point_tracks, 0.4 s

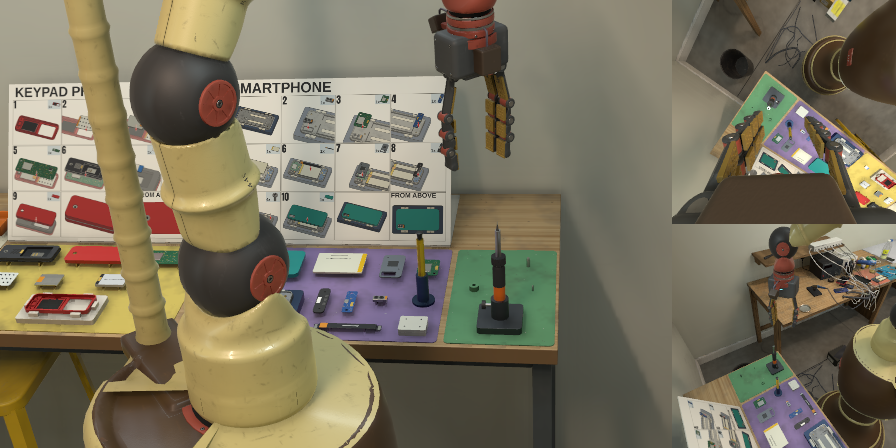R 197 -107 1585, 9 87 49, -87 31 -39, 67. Camera 1021, -10 -87 -49
0: (471.1, 68.3, 1.527)
1: (498.7, 138.8, 1.602)
2: (448.5, 156.4, 1.568)

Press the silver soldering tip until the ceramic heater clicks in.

0: (471.1, 67.7, 1.526)
1: (513.6, 133.2, 1.612)
2: (432.6, 161.4, 1.557)
